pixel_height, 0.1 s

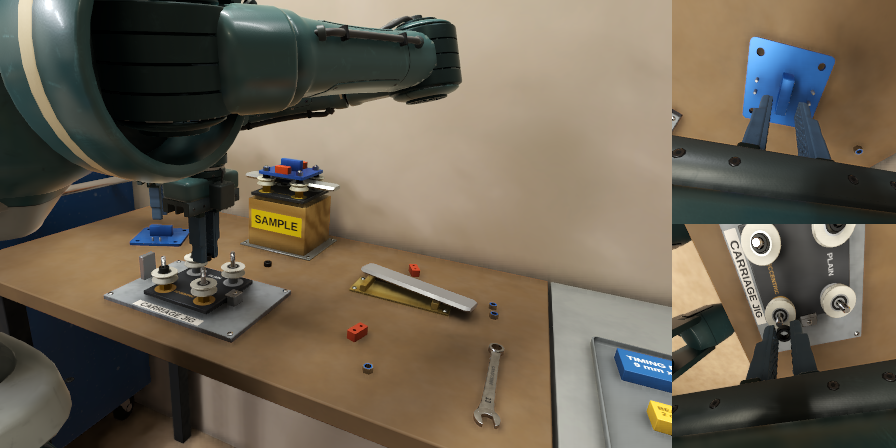R -184 262 614, -1 100 0, 42 0 91, 14. L -374 303 923, 0 100 0, -7 0 100, 26. Base. Camera 365, 2 32 95, 100 -6 0

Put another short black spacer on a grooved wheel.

R201255098500500500486 L159211062500500500500
